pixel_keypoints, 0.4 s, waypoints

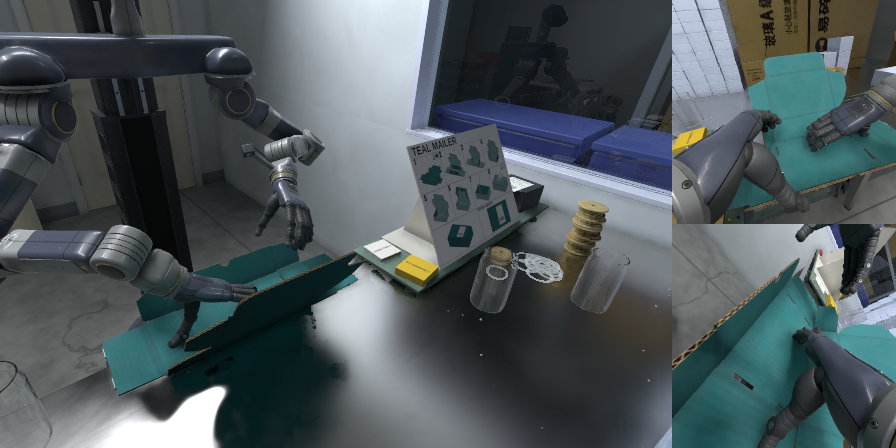R -224 202 703, 14 94 32, 77 -30 57, 96, tips 15 -37 105, 21 129 108, 4 130 108, -13 131 105, -31 125 83. L -136 32 795, -31 94 -9, -67 -15 73, 96, tips 15 20 119, 21 -113 120, 4 -114 121, -12 -114 117, -29 -111 97. Base. Camera 1275, 5 -87 -49

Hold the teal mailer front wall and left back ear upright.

R370577510354681507410640509t503502501i505492504m500500500r500501500l501500500 L465464539431533508465541520t500501500i500500500m500500500 B500500500
